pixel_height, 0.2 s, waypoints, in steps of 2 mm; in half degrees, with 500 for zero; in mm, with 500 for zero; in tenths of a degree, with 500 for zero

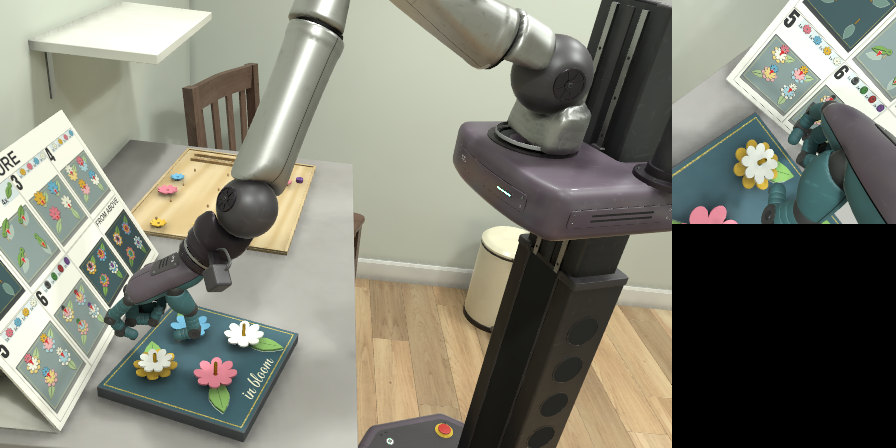R -186 547 627, -1 100 1, -100 -1 -10, 29, tips 16 17 107, 16 77 108, 6 44 74, -10 40 66, -22 39 59. Base. Camera 1429, 5 48 88, 99 -11 0

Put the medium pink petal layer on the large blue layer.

R160301450500506500501t500500500i500500500m500500500r500500500l501500500 B500500500
